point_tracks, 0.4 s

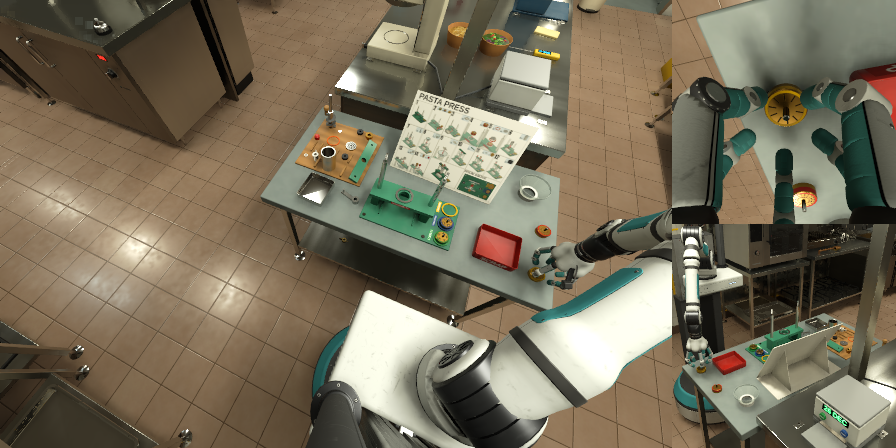R 682 150 862, 0 47 88, 1 -88 47, 56, tips 0 -36 147, 34 -11 147, 21 29 147, -21 29 147, -34 -11 147. Base. Camera 890, 0 -47 -88
0: (575.7, 256.0, 0.756)
1: (550.5, 281.1, 0.844)
2: (542.0, 258.5, 0.880)
3: (0.000, -0.036, 0.147)
4: (0.034, -0.011, 0.147)
5: (0.021, 0.029, 0.147)
6: (-0.021, 0.029, 0.147)
7: (-0.034, -0.011, 0.147)
base: (0.000, 0.000, 0.000)

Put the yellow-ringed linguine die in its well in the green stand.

0: (575.3, 255.5, 0.757)
1: (550.2, 280.5, 0.845)
2: (541.7, 258.0, 0.881)
7: (-0.035, -0.011, 0.147)
